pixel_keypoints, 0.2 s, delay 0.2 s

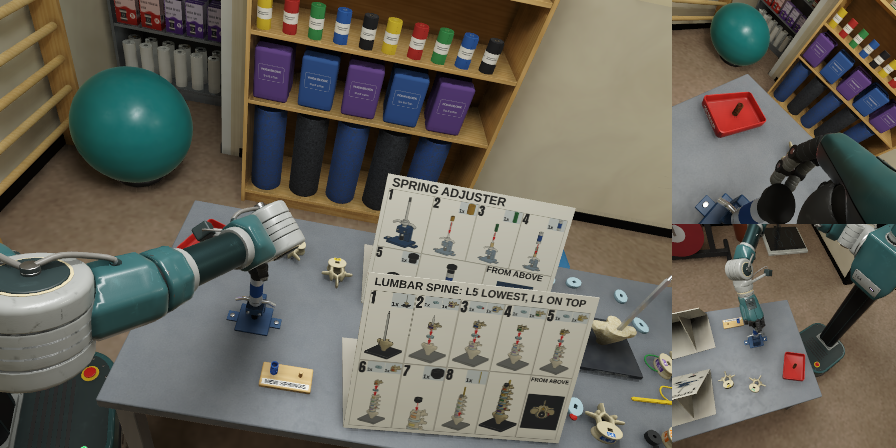R -146 78 876, -17 72 68, -9 -69 71, 30, tips 3 24 123, 27 67 125, 7 71 125, -10 43 55, -22 42 51. Base. Camera 846, 16 -72 -67

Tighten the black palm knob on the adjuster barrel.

R426481484421577473423528498t508485501i498520499m500516500r500499505l501498505 B500500500
